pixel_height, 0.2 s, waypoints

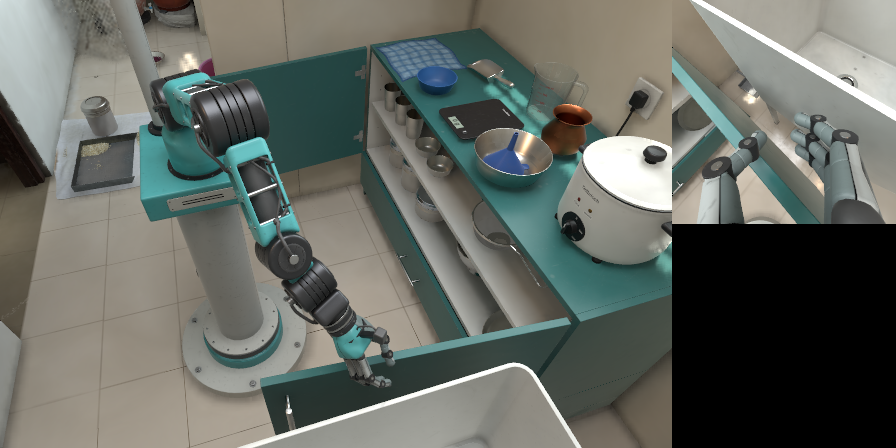R 80 810 377, 58 74 -35, -52 0 -85, 24, tips 0 -25 122, 19 18 124, 0 13 123, -19 17 123. Camera 1093, -1 73 68, 100 1 0

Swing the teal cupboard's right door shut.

R380374280500500500491t500505500i500494500m500495500r500494500
